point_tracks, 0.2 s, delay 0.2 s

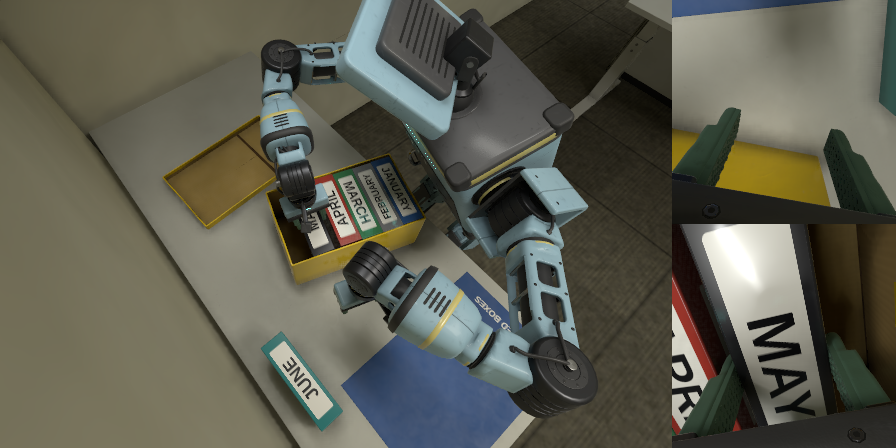R -68 -11 996, 8 42 90, -93 36 -9, 59. L 53 170 808, -2 46 89, -93 31 -18, 65. Base. Camera 1022, 1 -46 -89
0: (302.4, 197.1, 0.888)
1: (323.4, 213.5, 0.999)
2: (295.8, 224.2, 0.993)
10: (364.2, 283.9, 0.702)
11: (341.2, 308.0, 0.801)
12: (377.2, 294.2, 0.816)
base: (0.000, 0.000, 0.000)

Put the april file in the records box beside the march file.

0: (302.4, 196.9, 0.888)
1: (326.2, 212.1, 1.000)
2: (293.5, 225.0, 0.993)
10: (364.5, 283.7, 0.702)
11: (341.4, 307.8, 0.801)
12: (377.4, 294.0, 0.816)
